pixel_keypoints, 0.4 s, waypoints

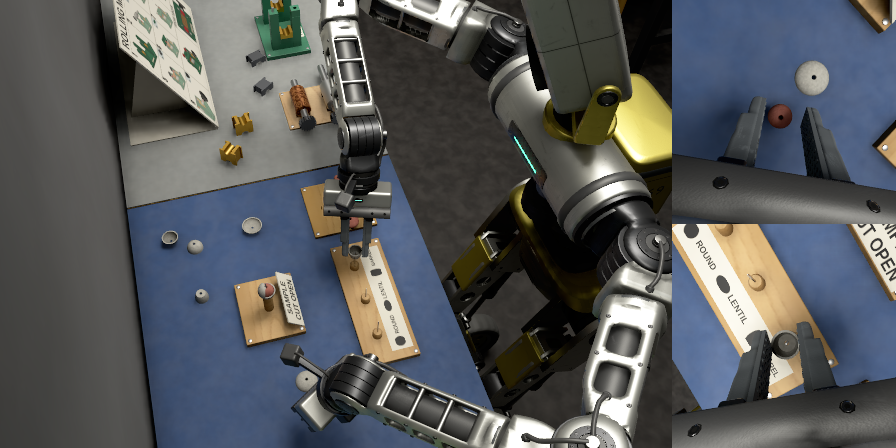R 34 42 1248, -2 87 49, -100 -5 4, 23. L -34 268 1113, -31 29 91, 68 -59 42, 31. Base. Camera 1119, 0 -58 -82

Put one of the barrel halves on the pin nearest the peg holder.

R521455516529547515508545515 L501747500488739500465774500 B500500500
